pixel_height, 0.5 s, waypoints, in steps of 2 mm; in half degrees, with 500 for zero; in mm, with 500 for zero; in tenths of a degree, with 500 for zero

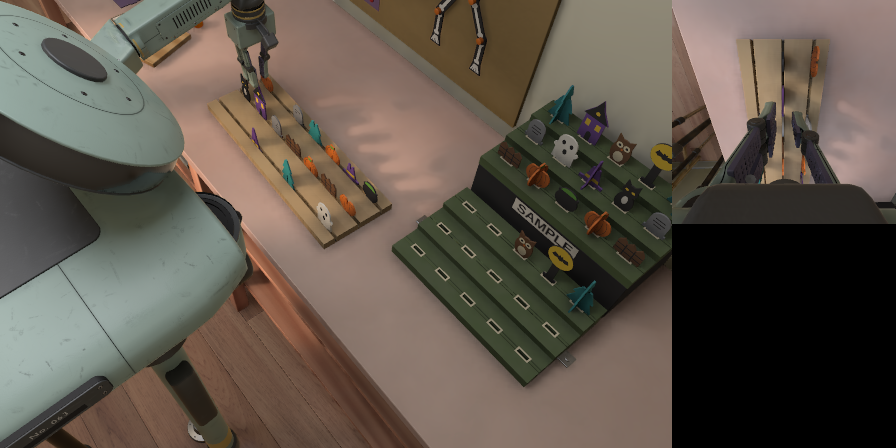R -163 856 973, 0 100 0, 81 0 58, 20. Base. Camera 1800, 0 83 56, 100 -1 0

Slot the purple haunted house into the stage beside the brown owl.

R257086451500500500480 B500500500
